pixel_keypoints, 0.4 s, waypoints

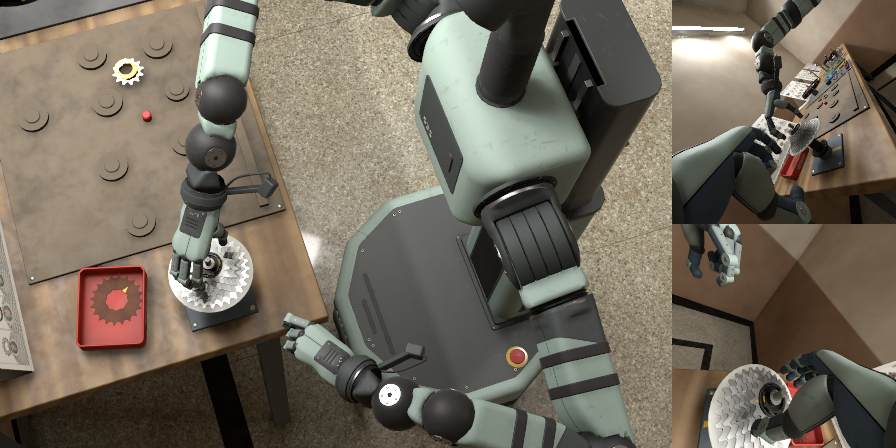R -187 56 1545, 9 44 89, -44 82 -36, 64, tips 12 1 104, 18 78 105, 3 78 105, -11 77 102. L -47 169 1496, -39 5 92, 69 68 25, 31, tips 13 -9 91, 13 -69 91, 5 -37 62, -8 -34 56. Base. Camera 2453, 1 -37 -93

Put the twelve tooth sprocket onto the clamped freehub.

R358500498391525496356584499t500500500i500499500m500500500r500500500 L499680500478689500455658500t500500500i500501499m500500500r500501500 B500500500
